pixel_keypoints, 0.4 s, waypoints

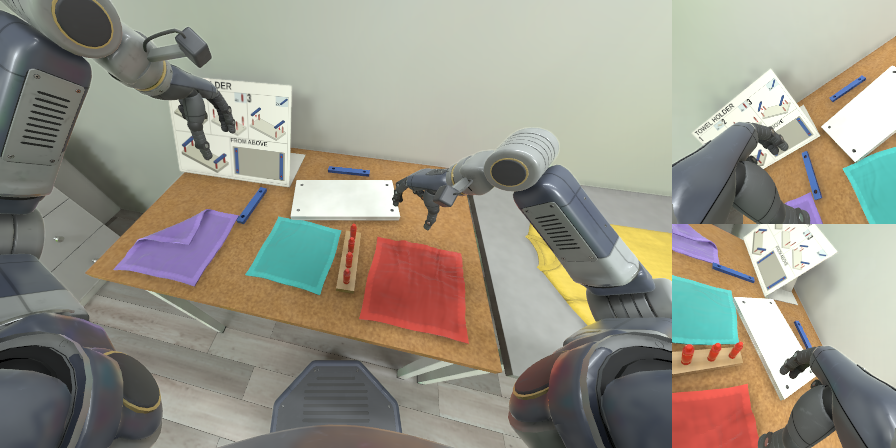R 180 -29 528, 0 62 79, -56 -65 51, 79, tips 15 -1 124, 24 91 126, 6 95 125, -10 40 67, -21 39 60. L -234 -170 444, 0 61 79, -12 78 -61, 79, tips 15 1 124, 24 -91 126, 6 -95 125, -10 -40 66, -21 -39 59. Base. Head 0 52. Camera 1372, 0 -62 -79

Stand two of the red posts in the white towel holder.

R549432586548497595532473554t500520500i500482500m500481500r500500500l500500500 L389347581403444597420416536t500480500i500518500m500519500r500500500l500500500 B500500500
